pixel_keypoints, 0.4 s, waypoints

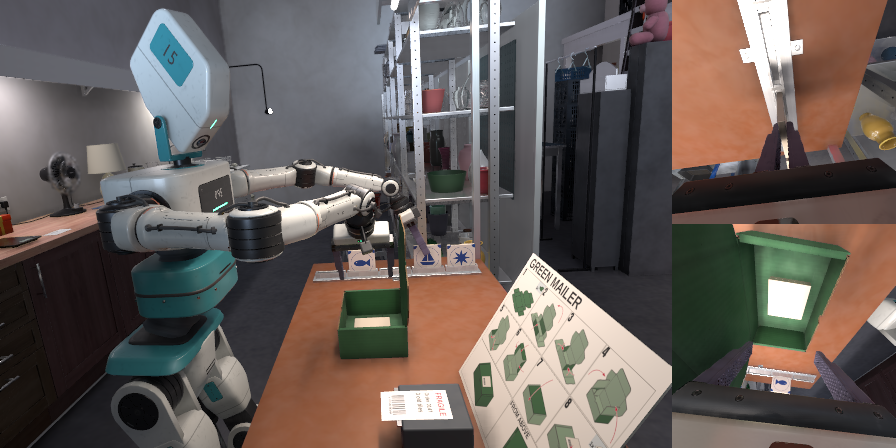R 77 125 1121, 12 69 72, -99 7 10, 114. L 314 93 1518, 49 85 17, 8 -24 97, 11. Base. Camera 552, -8 -97 -23

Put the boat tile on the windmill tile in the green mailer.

R524524487553556501502560501 L572483495587525492588527499
